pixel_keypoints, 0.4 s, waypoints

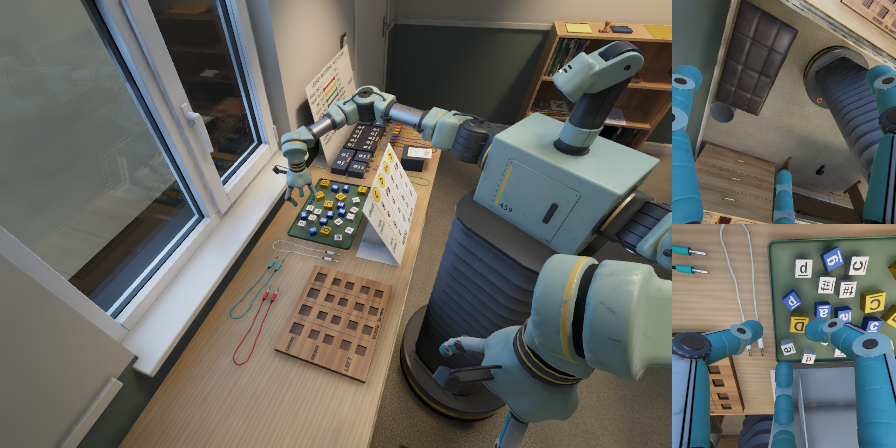R -128 -93 1204, 3 67 74, 78 -48 40, 43, tips 0 -30 147, 25 15 147, -25 15 146. L 209 227 413, 6 68 73, -59 -57 58, 142, tips 0 82 147, 71 -41 147, -71 -41 147. Base. Camera 1820, -6 -68 -73

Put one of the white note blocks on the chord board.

R460449602457489591468472600t500500500i500500500m500500500 L695710500610686500721851500 B500500500
